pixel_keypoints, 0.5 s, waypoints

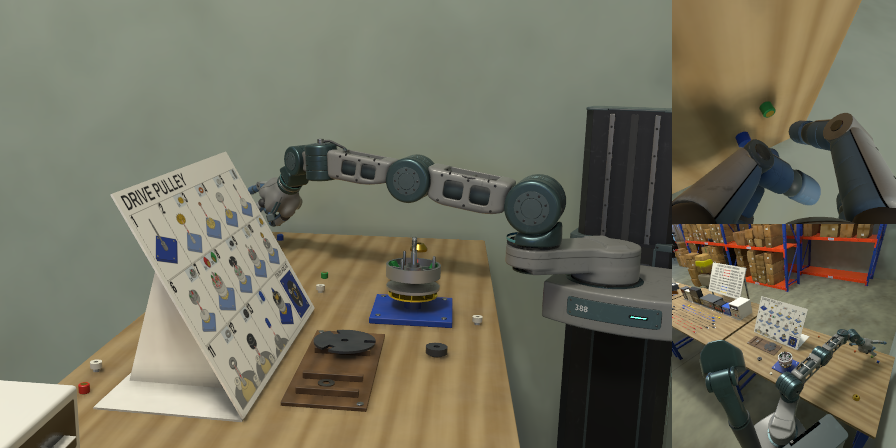R -179 -5 2028, -40 55 73, -40 -82 40, 53, tips 0 29 121, 20 0 158, 0 100 154, -20 0 158. Base. Camera 473, 1 -98 -21

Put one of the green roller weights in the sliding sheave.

R445461502432516503424484501t500500500i500500500m500500500r500500500 B500500500
